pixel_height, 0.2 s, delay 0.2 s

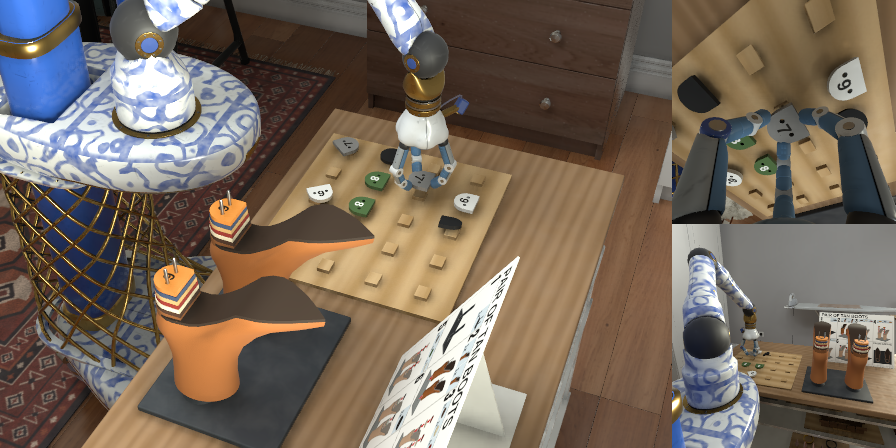R 131 1047 1307, 1 100 0, 12 0 -99, 37, tips 0 -25 146, 24 14 146, -24 13 146. Base. Camera 1100, -1 66 75, 100 2 0

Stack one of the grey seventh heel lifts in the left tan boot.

R416132163500500500485t500514494i481489491m518490492
